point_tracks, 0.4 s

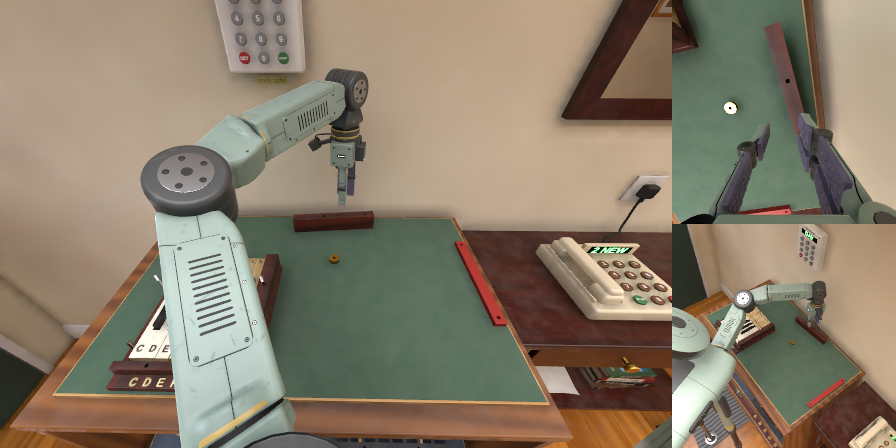R 21 -81 676, 0 78 63, 22 -62 76, 36. Base. Camera 517, 0 -77 -64
0: (344.0, 147.9, 0.600)
1: (340.9, 197.9, 0.655)
2: (345.1, 186.6, 0.697)
base: (0.000, 0.000, 0.000)

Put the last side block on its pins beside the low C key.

0: (345.1, 151.5, 0.629)
1: (345.0, 199.1, 0.684)
2: (342.9, 187.9, 0.727)
